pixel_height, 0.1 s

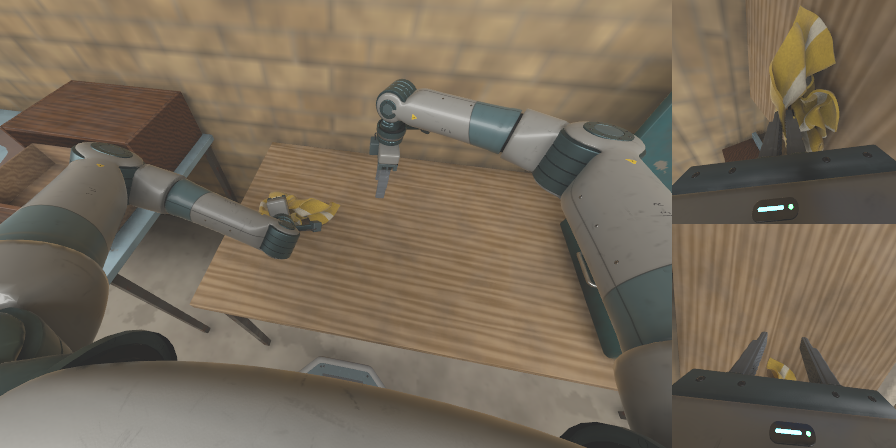R 131 558 529, 0 100 0, -9 0 -100, 61. L -163 626 500, -15 57 81, 18 82 -54, 8. Base. Head 10 55. Camera 707, 0 82 57, 100 0 0

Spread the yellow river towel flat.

R379184149 L283202100488507503499 B500500500
